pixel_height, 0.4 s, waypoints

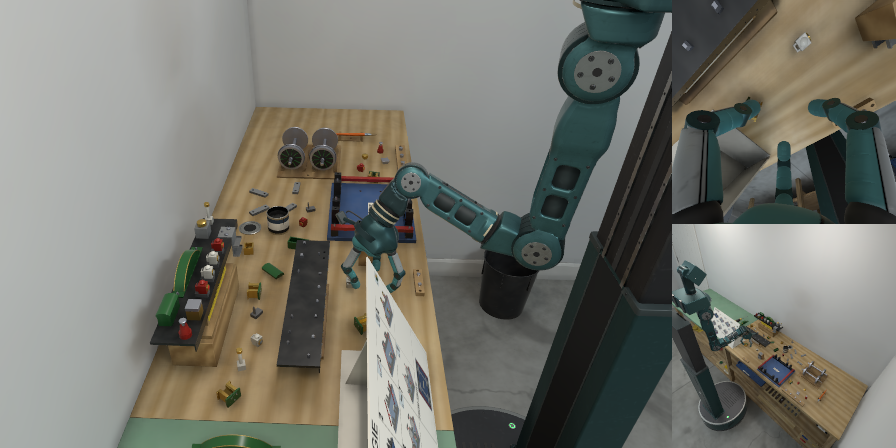R 90 763 872, 1 100 0, 94 -1 34, 65, tips 0 -40 153, 36 21 153, -36 21 153. Base. Camera 854, 1 58 82, 100 -1 0

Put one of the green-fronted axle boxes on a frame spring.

R370299077499489501499t500500500i500500500m500500500 B500500500
